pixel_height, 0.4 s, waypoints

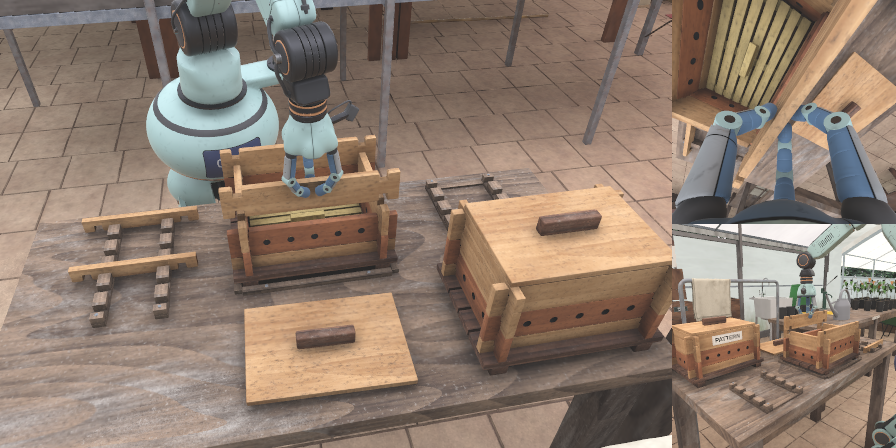R -46 566 780, 0 100 7, 17 7 -98, 15, tips 0 -17 147, 12 8 145, -12 8 145. Base. Camera 775, 0 64 77, 100 1 0

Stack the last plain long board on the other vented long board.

R311198181500500500485t500510496i500494499m500494499 B500500500
